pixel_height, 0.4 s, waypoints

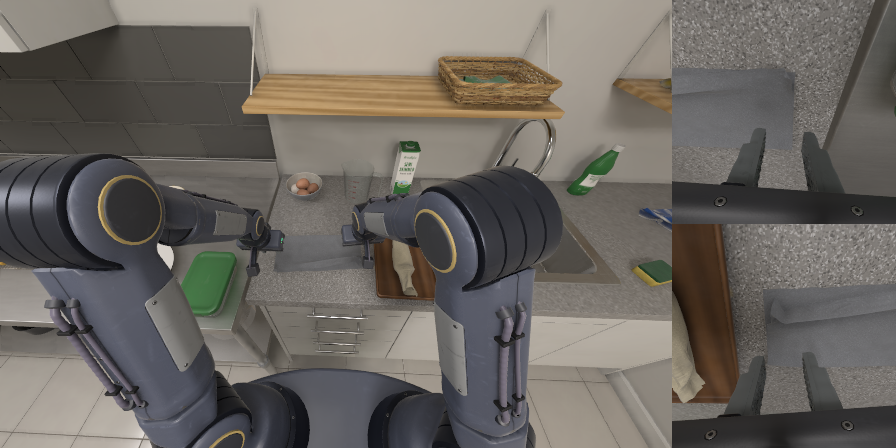R 67 591 451, -5 93 37, -99 0 -12, 33. L -194 593 433, 2 93 37, -100 0 4, 33. Base. Head 3 48. Camera 695, 0 74 67, 100 0 0

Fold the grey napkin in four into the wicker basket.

R357241106498489497503 L270248101500500500503 B500500500
